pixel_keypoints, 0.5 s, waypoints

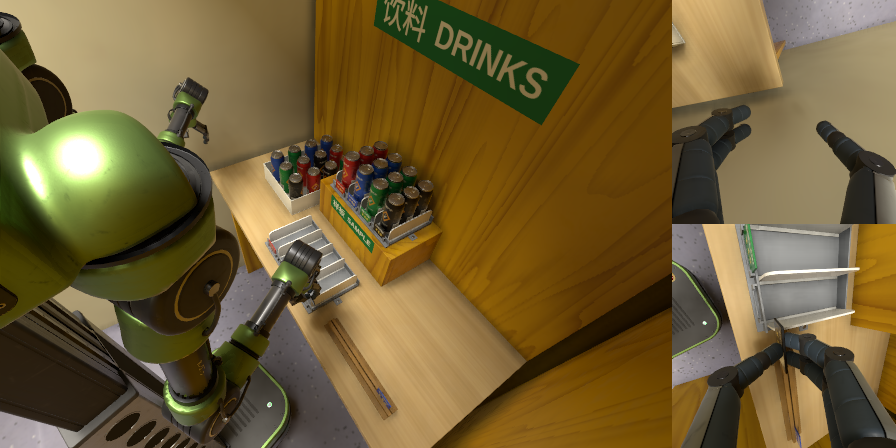R -80 211 975, 25 38 89, 80 -59 3, 0, tips 0 -9 144, 12 6 146, -12 6 146. L -554 -324 1263, -8 42 91, -97 18 -16, 72, tips 0 45 146, 12 -44 146, -12 -44 147. Base. Camera 1010, 6 -64 -77

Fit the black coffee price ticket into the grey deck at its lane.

R456576571462601557470593561t500514493i500489495m500488494 L346341500343376499370371501t500500500i500500500m500500500 B500500500
